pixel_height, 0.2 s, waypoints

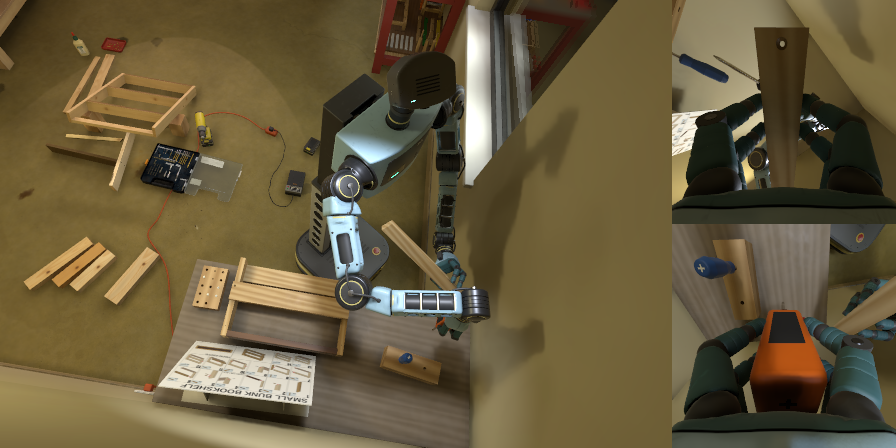R 429 1150 201, 3 100 -1, 31 0 95, 34, tips 19 -24 130, 19 26 131, -19 24 131, -19 -23 130. L 483 1237 334, -14 -42 -90, 68 -70 22, 30, tips 19 21 130, 19 -25 131, -19 -25 131, -19 21 130. Base. Camera 1441, 7 91 40, 100 -8 0

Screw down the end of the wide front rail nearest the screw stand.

R448320301500500500486t500540477i500443451m500445453r500552456 L450284214500500501486t500461477i500556449m500556448r500448453 B500500500
